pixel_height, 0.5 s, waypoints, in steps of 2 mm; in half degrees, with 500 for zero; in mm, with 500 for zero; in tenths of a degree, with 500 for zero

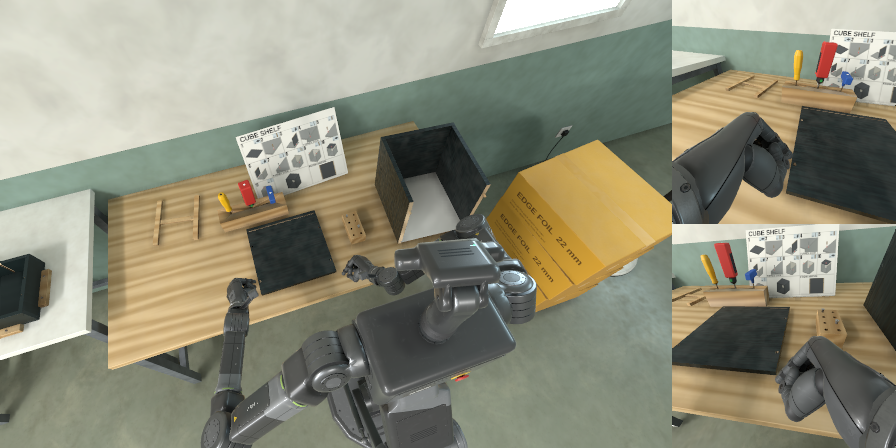R 13 1221 514, -64 77 -7, -16 -4 99, 0, tips 21 44 80, 17 47 124, 6 43 74, -10 40 66, -22 39 60. L -315 1186 465, 36 75 55, 75 11 -65, 0, tips 21 -44 80, 18 -48 125, 6 -43 74, -10 -40 66, -22 -39 60. Base. Camera 2033, -1 86 51, 100 2 0

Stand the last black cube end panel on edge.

R338259406t500500500i500501500m500500500r500499501l500500500 L253286405500500500500t500500500i500500500m500500500r500500500l500500500
